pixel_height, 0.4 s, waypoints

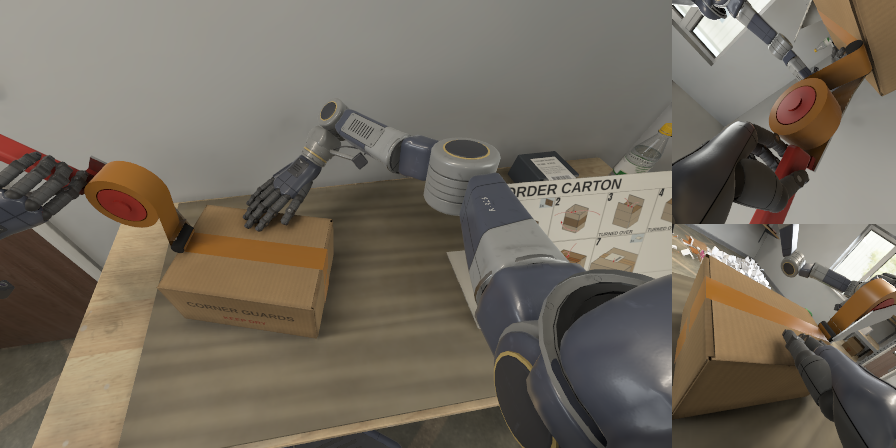R -101 517 453, -18 97 -16, -69 -25 -68, 30, tips 56 104 74, 27 144 97, 4 154 100, -17 145 97, -39 123 85. L -432 312 366, 20 -5 98, -95 24 21, 9, tips 33 -36 122, 26 -68 127, 5 -53 123, -12 -50 119, -27 -56 109. Base. Head -20 50. Camera 624, 0 77 64, 100 0 0

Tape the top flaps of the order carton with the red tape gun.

R292219098504499495485t500500500i500497503m502486514r499499501l500500500 L065177298492497472491t480464479i493531488m500506497r500500500l500500500 B500500500 E499500
